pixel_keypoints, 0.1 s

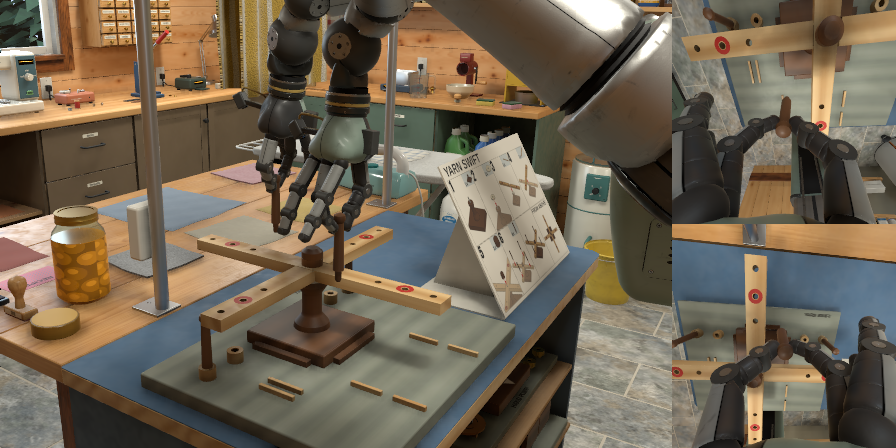R -101 -73 1148, -15 89 43, 42 -34 84, 8, tips 0 -13 145, 23 85 142, 0 12 146, -23 84 142. L 4 -5 953, -7 96 26, 68 -15 72, 8, tips 0 14 145, 23 -82 144, 0 -12 146, -23 -88 140. Base. Camera 548, 2 -95 -31

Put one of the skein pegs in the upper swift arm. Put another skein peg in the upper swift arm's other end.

R424334489414441493420436487t500508497i500500500m500488495r500495502 L546370494544498491534502497t500492497i500503501m500512494r500499499 B500500500
